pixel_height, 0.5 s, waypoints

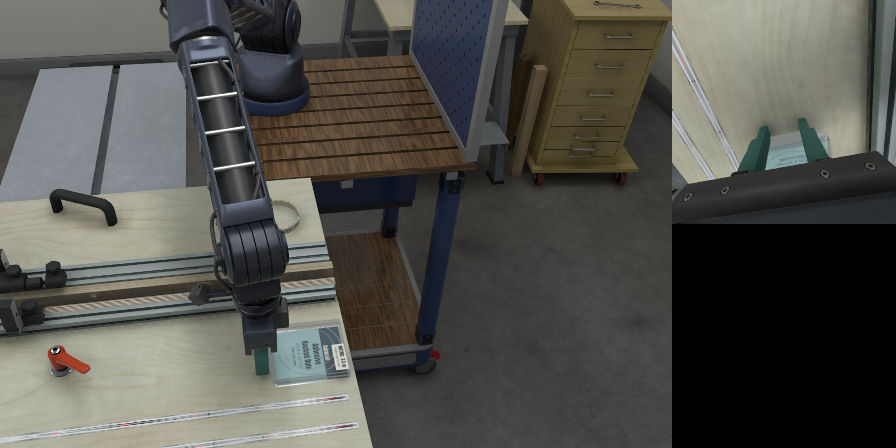R -96 856 672, 0 100 0, -16 0 99, 39. Camera 888, 2 65 76, 100 -3 0

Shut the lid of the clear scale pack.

R260354033500500500517
